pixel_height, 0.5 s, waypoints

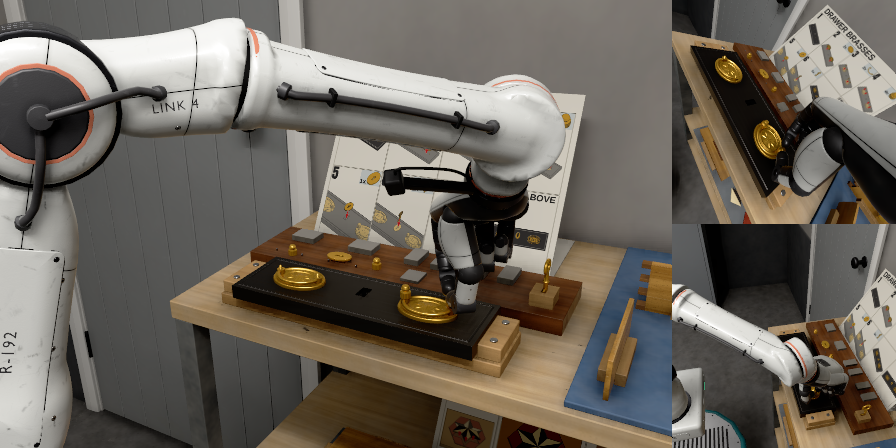R 138 410 753, 0 100 0, -3 0 100, 1, tips 25 50 155, 26 82 157, 9 63 102, -14 59 91, -30 57 82. Base. Camera 471, -1 37 93, 100 3 0

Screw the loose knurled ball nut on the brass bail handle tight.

R454301062500500500499t486504500i513496500m500500500r500500499l500500500 B500500500
